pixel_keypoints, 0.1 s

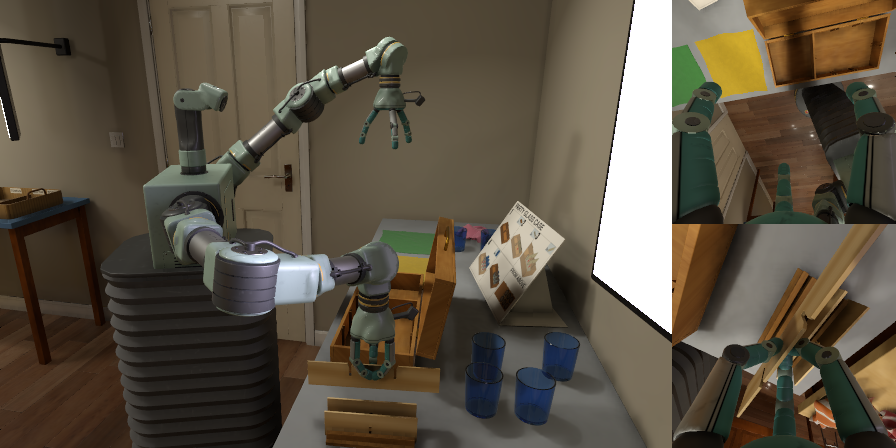R 75 303 936, 1 96 29, -13 29 -95, 0, tips 0 -9 146, 5 5 145, -5 5 145. L 154 -243 1341, 1 96 30, 11 29 -95, 142, tips 0 82 147, 71 -41 147, -71 -41 147. Base. Camera 670, -1 -96 -29

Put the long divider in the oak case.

R535622493535690510534713475t500527481i470481471m529481472 L552312500558380500545370500 B500500500
